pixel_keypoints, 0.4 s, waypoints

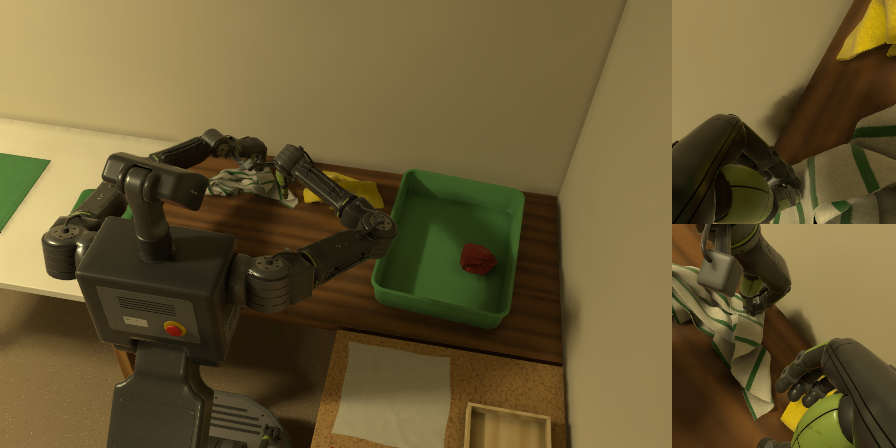R -142 -102 1963, -2 68 74, -8 -73 67, 42, tips 15 18 124, 21 75 125, 4 75 125, -13 76 121, -28 78 109. L -235 -171 2145, 8 54 84, -74 59 -32, 0, tips 15 -42 125, 21 -51 126, 4 -48 126, -12 -47 122, -28 -49 109. Base. Camera 2248, 2 -69 -72

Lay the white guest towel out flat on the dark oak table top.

R447396500449454502448435499t500500500i500500500m500500500r500500500l500500500 L417374501416422496429407502t500521499i501480500m500477499r500478500l499477501 B500500500
